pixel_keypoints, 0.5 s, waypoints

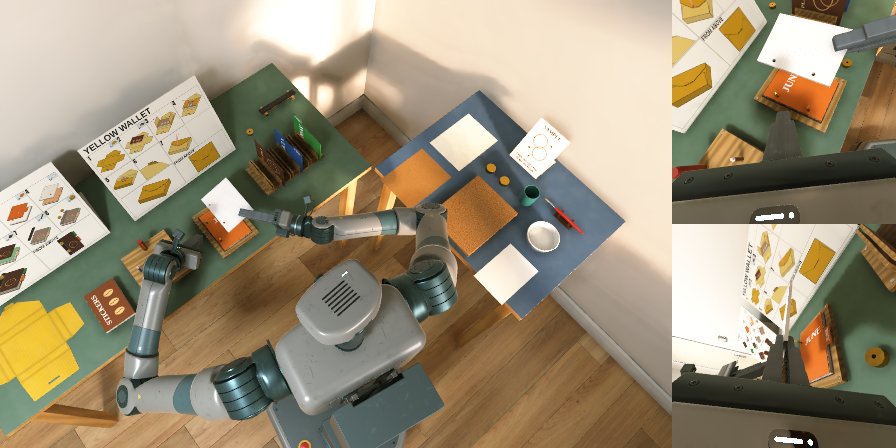R -289 -33 1657, -96 -20 21, 16 23 96, 5. L -430 48 1646, 15 -28 95, 96 26 -7, 0. Base. Camera 1628, 3 -39 -92

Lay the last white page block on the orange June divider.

R438520528402505523403507517 L346540500 B500500500
